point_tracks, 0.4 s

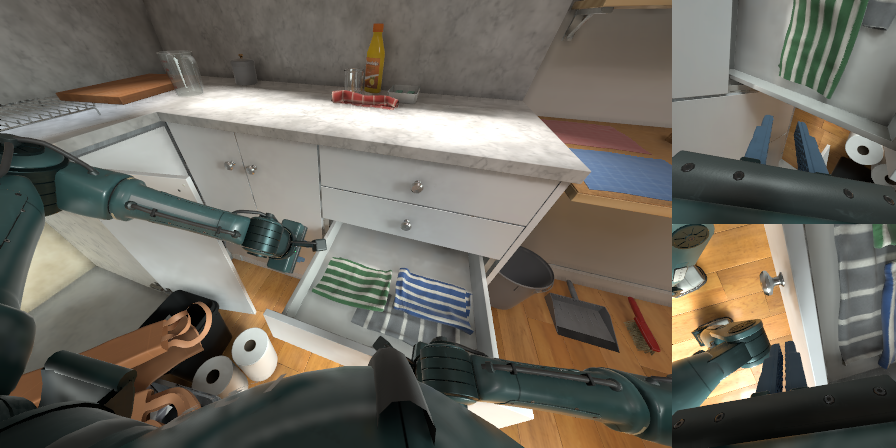R 156 331 455, 5 65 76, 36 -72 59, 5. L -89 74 596, 20 25 95, -29 94 -18, 28. Base. Head 12 42. Camera 1142, 0 -74 -67
0: (427.7, 379.6, 0.363)
1: (410.8, 393.6, 0.447)
2: (412.7, 379.2, 0.462)
10: (282.5, 243.6, 0.482)
11: (298.5, 259.4, 0.591)
12: (304.2, 242.2, 0.600)
base: (0.000, 0.000, 0.000)
head: (0.209, 0.733)

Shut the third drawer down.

0: (424.3, 381.3, 0.377)
1: (408.7, 394.1, 0.462)
2: (410.8, 378.8, 0.478)
10: (282.5, 243.6, 0.482)
11: (298.5, 259.5, 0.591)
12: (304.2, 242.2, 0.600)
head: (0.211, 0.733)
